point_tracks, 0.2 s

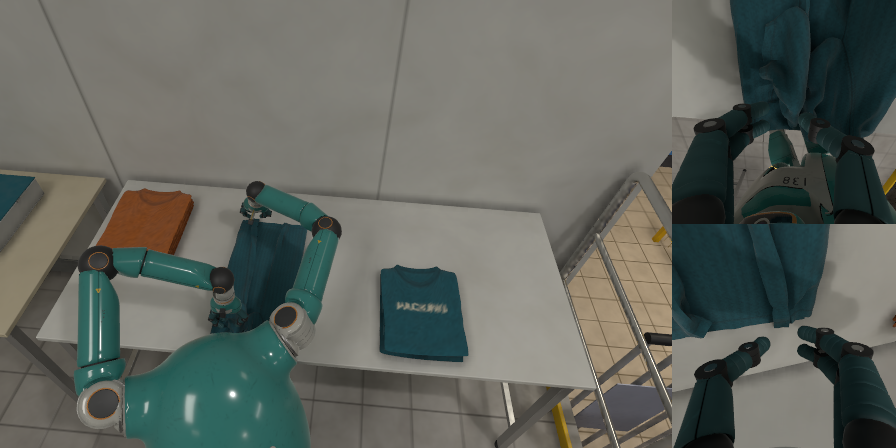R -312 -38 1694, -19 30 93, -97 -21 -13, 30, tips 0 -24 145, 12 23 146, -12 23 147. L -334 309 1371, -8 66 74, 99 10 2, 32, tips 0 25 145, 12 -24 147, -12 -24 146. Base. Camera 1332, 4 -67 -74
0: (255.3, 202.5, 1.582)
1: (261.0, 214.6, 1.698)
2: (248.3, 211.9, 1.691)
3: (0.000, -0.024, 0.145)
4: (0.012, 0.023, 0.146)
5: (-0.012, 0.023, 0.147)
10: (224.5, 301.2, 1.281)
11: (236.9, 322.3, 1.371)
12: (220.3, 320.7, 1.370)
13: (0.000, 0.025, 0.145)
14: (0.012, -0.024, 0.147)
15: (-0.012, -0.024, 0.146)
base: (0.000, 0.000, 0.000)

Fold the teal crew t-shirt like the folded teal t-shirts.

0: (252.9, 201.9, 1.577)
1: (260.8, 214.3, 1.691)
2: (248.0, 212.1, 1.688)
10: (222.8, 299.0, 1.283)
11: (236.4, 320.5, 1.372)
12: (220.1, 318.7, 1.373)
14: (0.012, -0.025, 0.147)
